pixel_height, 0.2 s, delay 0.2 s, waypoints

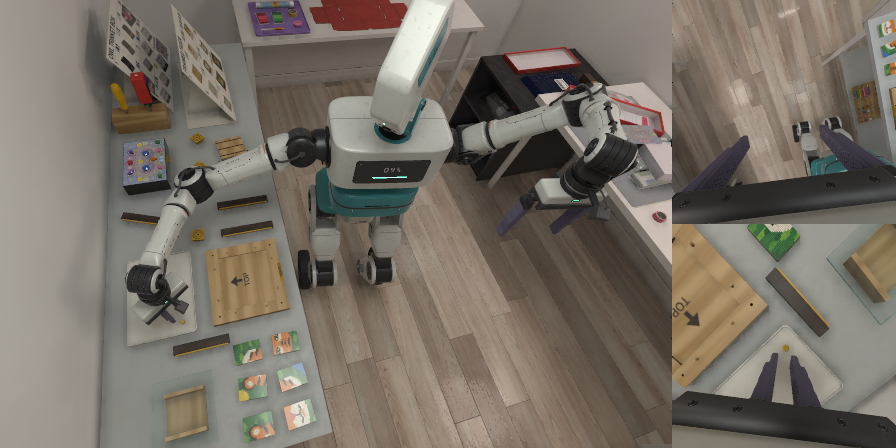R -349 1070 319, 0 100 0, -59 0 -80, 22. L 530 696 437, 0 100 0, -99 0 -11, 128. Base. Camera 1121, 9 85 52, 99 -10 0

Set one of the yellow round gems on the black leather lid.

R175314049500500500500 L528228425 B499500500
